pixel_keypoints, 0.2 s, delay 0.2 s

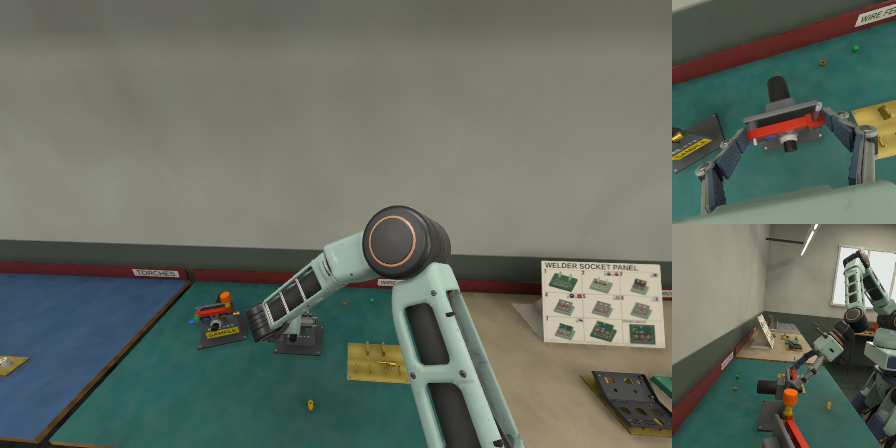R -138 316 737, 5 39 92, 100 2 -6, 118. Base. Camera 770, 0 -90 -44

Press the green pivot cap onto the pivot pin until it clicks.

R448642495435641496479644496 B500500500
